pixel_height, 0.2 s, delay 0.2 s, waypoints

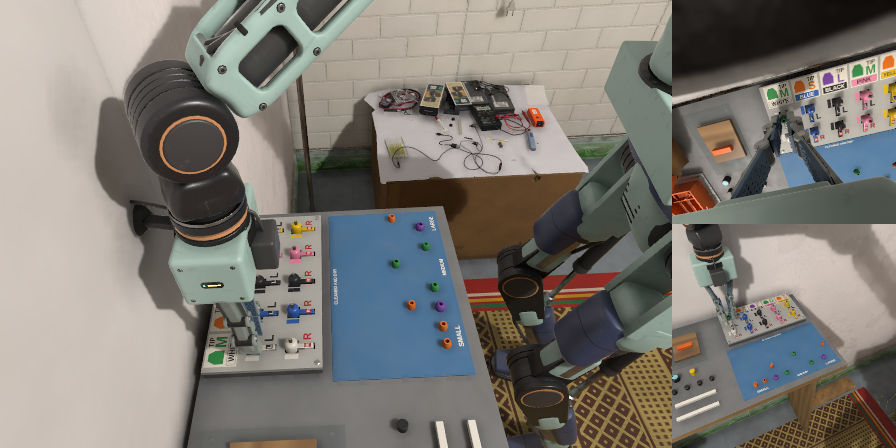R -116 463 286, 0 100 1, -3 -1 100, 11. Base. Camera 514, -3 72 70, 100 4 0

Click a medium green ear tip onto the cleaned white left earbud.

R250336039500501500496 B501501500
